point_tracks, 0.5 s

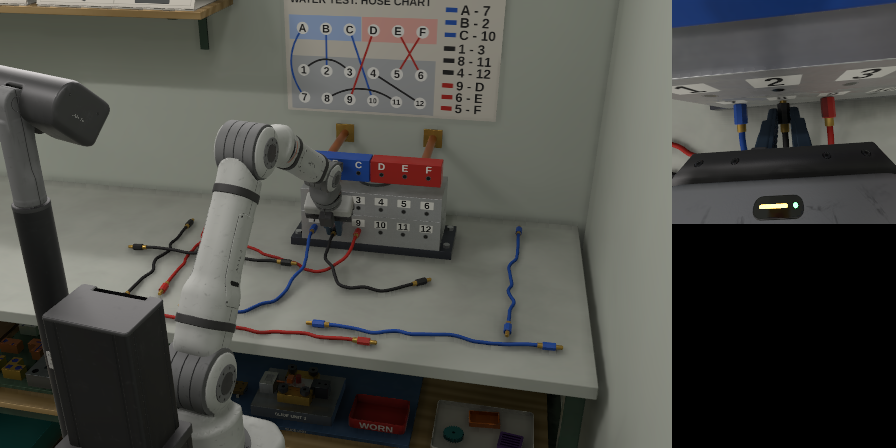R -4 14 1860, 12 56 82, 97 9 -20, 15. Base. Camera 1739, -1 -90 -44
0: (327.2, 200.3, 1.762)
1: (326.5, 228.0, 1.864)
2: (340.2, 229.3, 1.857)
base: (0.000, 0.000, 0.000)

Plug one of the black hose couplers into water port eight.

0: (328.8, 198.1, 1.778)
1: (331.3, 225.0, 1.880)
2: (339.1, 225.7, 1.876)
